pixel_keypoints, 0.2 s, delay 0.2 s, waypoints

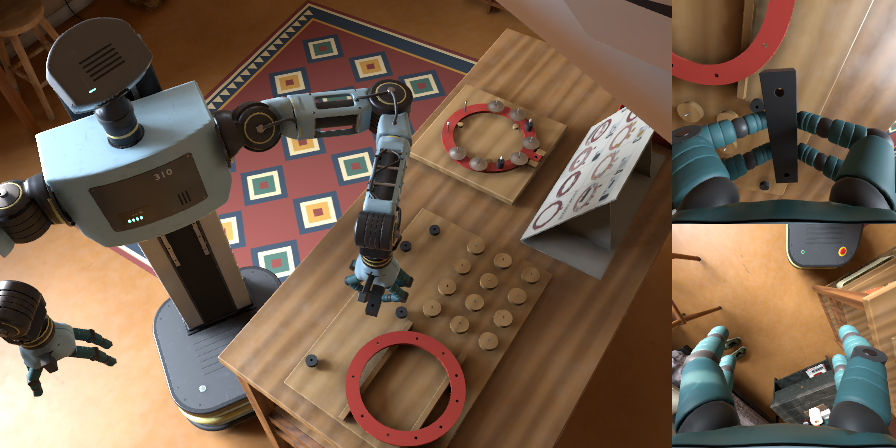R -473 256 1135, 7 58 81, 91 -36 18, 112, tips 19 -66 131, 19 66 131, -19 66 131, -19 -66 131. L 89 142 1314, 8 59 80, -92 -26 28, 19, tips 19 16 109, 19 -19 108, -19 -16 108, -19 19 108. Base. Camera 1248, -7 -58 -81

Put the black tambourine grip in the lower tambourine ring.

R207668500t500500500r500500500 L563484549558530544567535547t500495497i500508495m500509494r500492495 B500500500
